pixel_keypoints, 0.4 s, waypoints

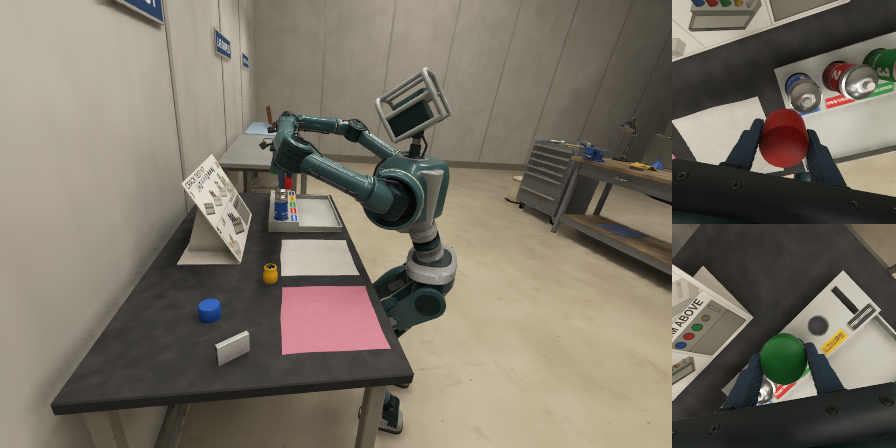R -257 -247 1334, -34 82 46, 38 -33 86, 48. L -191 -154 1159, -8 91 40, 34 -35 87, 48. Base. Camera 541, 8 -91 -40

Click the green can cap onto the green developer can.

R451379500441419504447416496 L449390501452436496445440504 B500500500
